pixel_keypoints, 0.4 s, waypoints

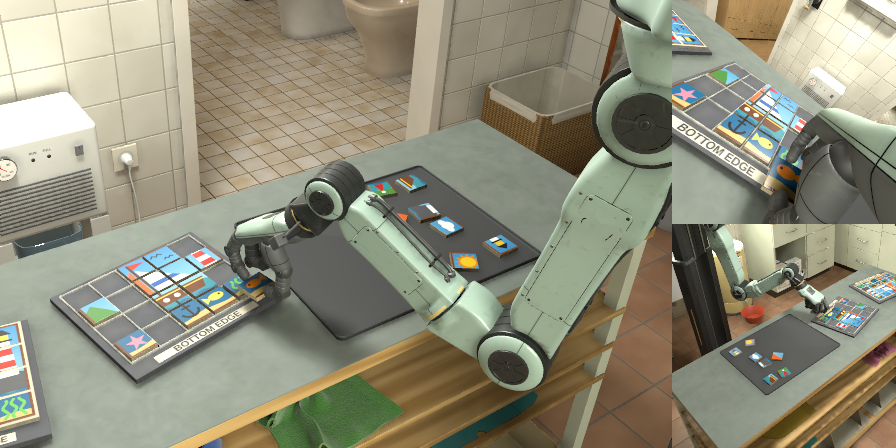R -130 105 1323, -11 86 49, -73 -41 55, 25, tips 22 26 129, 22 86 131, 8 53 78, -13 50 69. Base. Camera 891, 4 -82 -57

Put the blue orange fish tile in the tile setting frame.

R368524469371625474359613467t500508498i501492497m500501499r499501498 B500500500
